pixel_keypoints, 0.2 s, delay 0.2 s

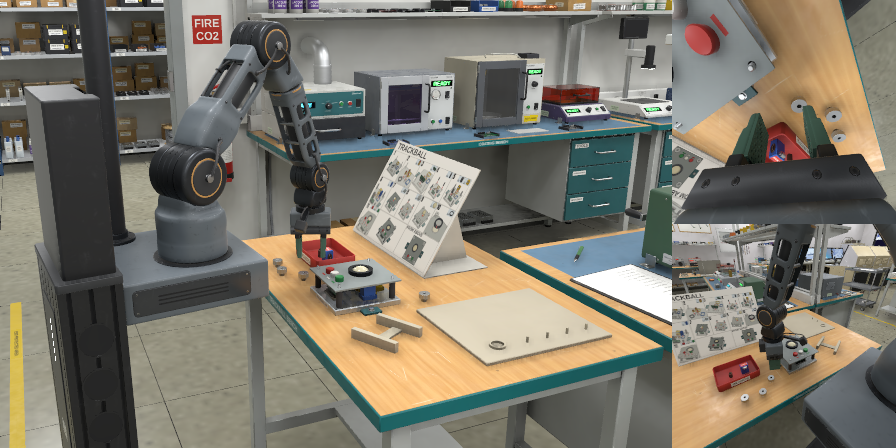R -60 65 1733, 1 95 30, -100 1 0, 45. Base. Camera 666, 0 -95 -30

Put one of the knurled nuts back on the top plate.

R466490516478557519455560513 B500500500
